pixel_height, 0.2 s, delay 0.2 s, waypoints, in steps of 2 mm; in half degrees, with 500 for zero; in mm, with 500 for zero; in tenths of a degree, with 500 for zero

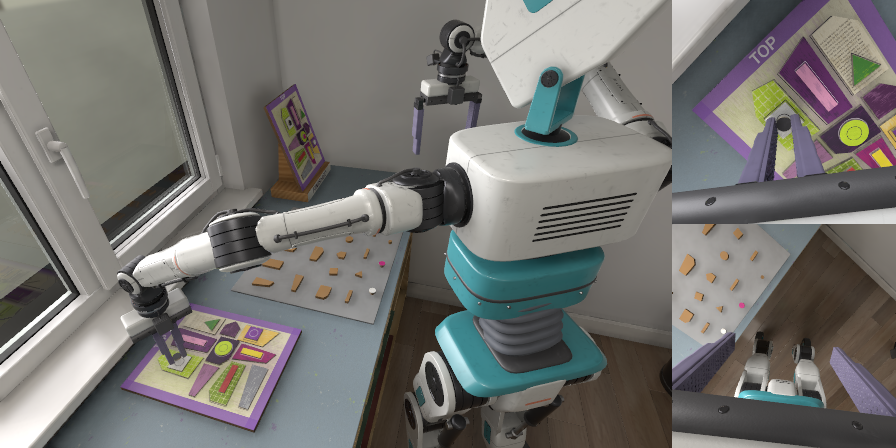R 259 439 935, 0 100 0, 98 0 20, 128. L -410 780 565, 0 100 0, 77 0 64, 19. Base. Camera 1590, -2 59 81, 100 4 0

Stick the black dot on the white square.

R441145575 L176357399500500500496 B500500500
